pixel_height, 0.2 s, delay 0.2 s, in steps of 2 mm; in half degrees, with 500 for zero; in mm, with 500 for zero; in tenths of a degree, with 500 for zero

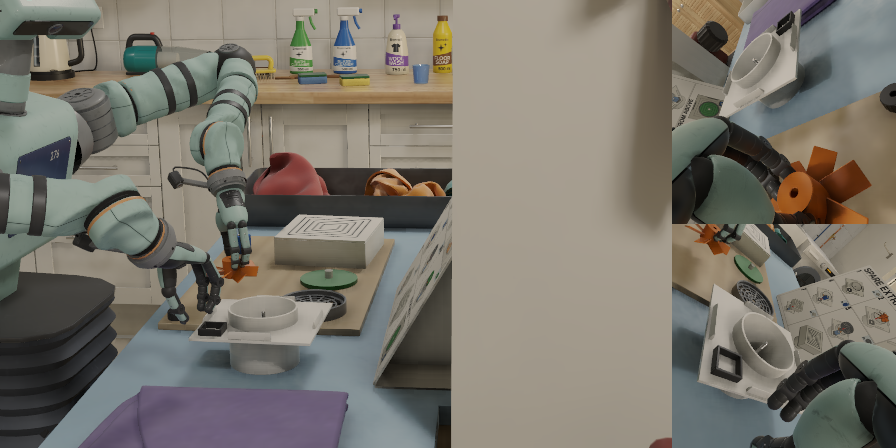R -196 473 1382, 11 99 12, 66 -17 74, 22, tips 12 22 104, 18 56 105, 3 57 105. L -179 519 1761, 0 100 0, -41 0 91, 20, tips 12 -22 104, 17 -57 105, 3 -53 104. Base. Camera 1400, -1 25 97, 100 2 0

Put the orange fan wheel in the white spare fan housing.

R193309463500500500500t500500500i500500500m500500500 L241253459500500500487t502494499i500508498m501501500 B500500500
